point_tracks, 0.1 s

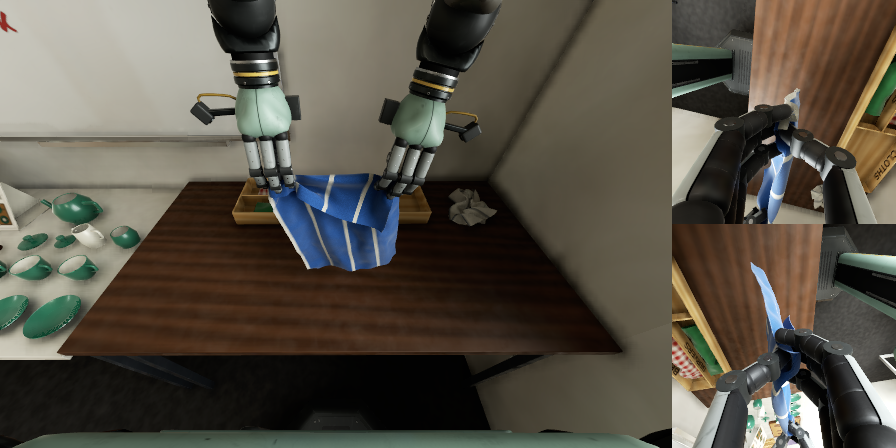R 100 -69 407, -21 76 61, 1 63 -78, 0, tips 0 -2 143, 23 0 143, 0 14 148, -23 0 143. L -105 -78 401, 1 78 63, -12 -63 77, 0, tips 0 4 142, 23 -1 143, 0 -14 148, -23 -4 145. Base. Head 0 46. Camera 616, 0 -70 -72
0: (418.7, 114.9, 0.333)
1: (388.9, 182.1, 0.415)
2: (391.1, 187.6, 0.399)
3: (0.000, -0.002, 0.143)
4: (0.023, 0.000, 0.143)
5: (0.000, 0.014, 0.148)
6: (-0.023, 0.000, 0.143)
10: (261.8, 105.0, 0.325)
11: (277.1, 176.6, 0.409)
12: (276.1, 182.0, 0.393)
13: (0.000, 0.004, 0.142)
14: (0.023, -0.001, 0.143)
15: (0.000, -0.014, 0.148)
16: (-0.023, -0.004, 0.145)
base: (0.000, 0.000, 0.000)
head: (0.000, 0.799)

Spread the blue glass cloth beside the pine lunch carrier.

0: (419.3, 110.4, 0.324)
1: (392.8, 181.5, 0.404)
2: (395.3, 186.8, 0.389)
3: (0.000, 0.008, 0.138)
5: (0.000, -0.001, 0.143)
10: (261.6, 109.0, 0.325)
11: (276.9, 180.6, 0.407)
12: (274.6, 185.9, 0.391)
13: (0.000, -0.005, 0.137)
15: (0.000, -0.001, 0.143)
16: (-0.023, -0.001, 0.143)
